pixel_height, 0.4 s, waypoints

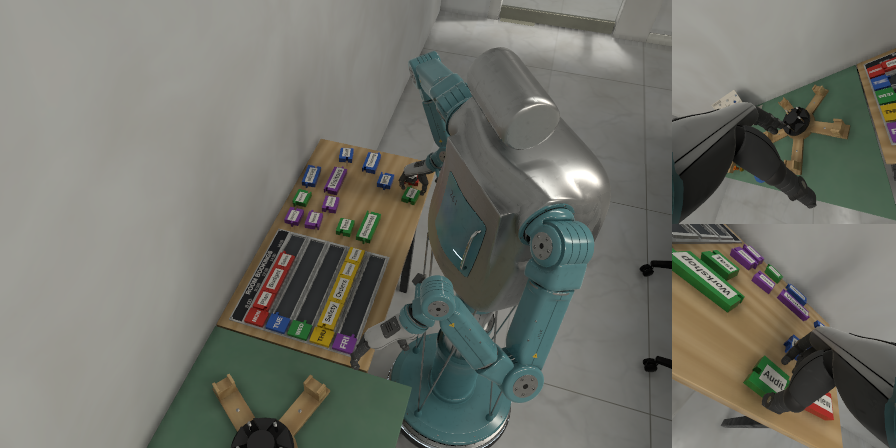R 246 1407 1409, 0 100 -1, -90 0 44, 35, tips 15 12 124, 15 80 125, 7 43 74. L 80 1127 616, 0 100 0, 96 0 29, 96, tips 15 12 123, 21 -106 124, 4 -106 125. Base. Camera 1450, -1 75 66, 100 2 0

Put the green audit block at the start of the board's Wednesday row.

R410194017501501500501t500500500i500500500m500501499 L380353323 B500500500
